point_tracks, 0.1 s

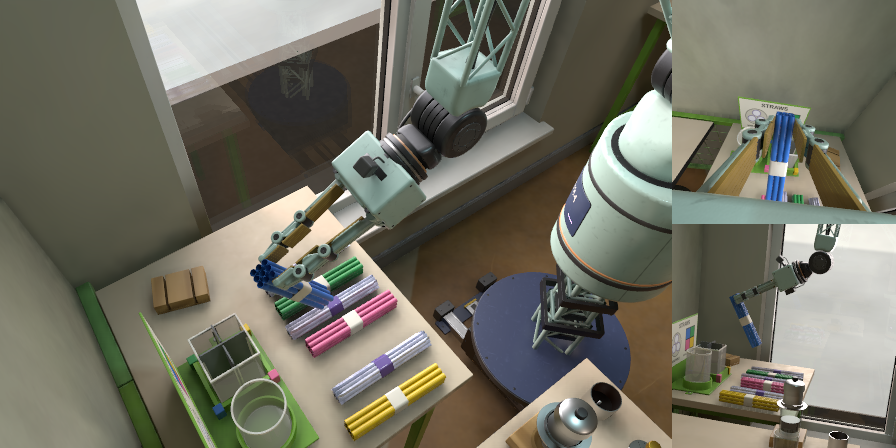R -85 65 814, -75 65 13, -52 -70 49, 36. Base. Camera 1802, -1 -62 -79
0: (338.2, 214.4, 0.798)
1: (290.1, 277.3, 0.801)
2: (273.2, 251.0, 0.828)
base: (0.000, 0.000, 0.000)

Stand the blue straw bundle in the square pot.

0: (316.0, 221.1, 0.801)
1: (260.5, 278.7, 0.784)
2: (245.9, 254.6, 0.809)
